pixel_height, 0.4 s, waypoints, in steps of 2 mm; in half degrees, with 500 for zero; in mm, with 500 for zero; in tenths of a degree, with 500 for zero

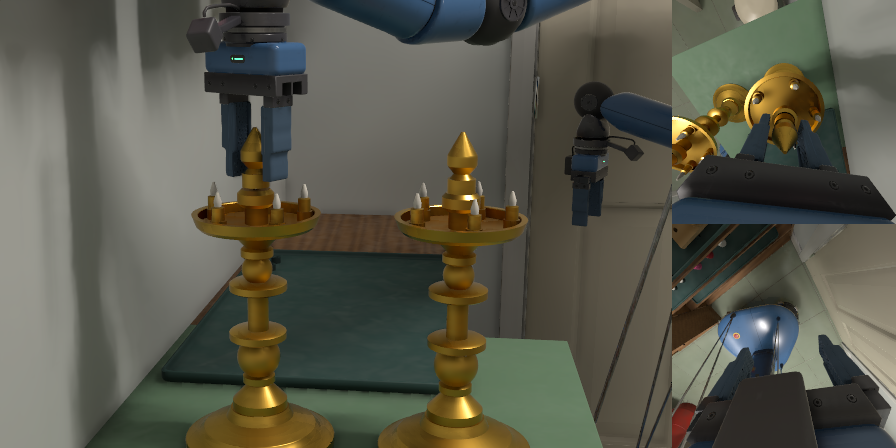R 496 388 1793, 0 100 0, 49 0 87, 94. L -80 151 930, 0 100 0, -80 0 60, 39. Base. Camera 1230, 0 22 98, 100 0 0

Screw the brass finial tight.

R586214421 L256167539500410500500 B500500500
